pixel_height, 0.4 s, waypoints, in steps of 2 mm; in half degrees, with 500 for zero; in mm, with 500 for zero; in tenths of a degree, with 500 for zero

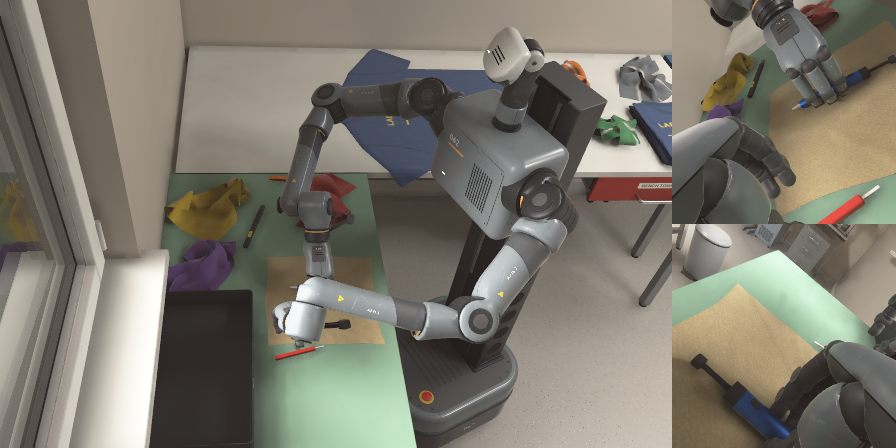R 70 1335 1063, 1 100 -1, 10 -1 -100, 15, tips 17 28 123, 25 61 125, 6 59 125, -13 57 121. L 5 1277 876, -1 100 0, 32 0 -95, 32, tips 17 -22 124, 26 -71 124, 6 -71 124, -15 -71 121. Base. Camera 2133, 6 72 70, 100 -8 0

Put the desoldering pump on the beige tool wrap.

R322287399500500500501t500499500i500501500m500501500r500501500 L294334428500500500499t500500500i500500500m500499500r500500500
